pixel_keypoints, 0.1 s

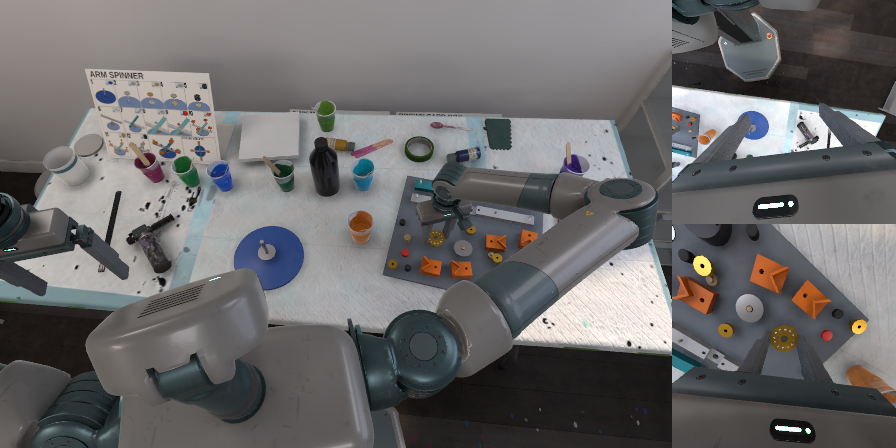R 282 34 1175, 7 51 86, -97 24 -6, 49. L -428 91 696, 7 51 86, -98 19 -3, 128. Base. Camera 1098, -7 -51 -86

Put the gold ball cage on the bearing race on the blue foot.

R600462447605496451583504452 L196530500202592500290567500 B500500500
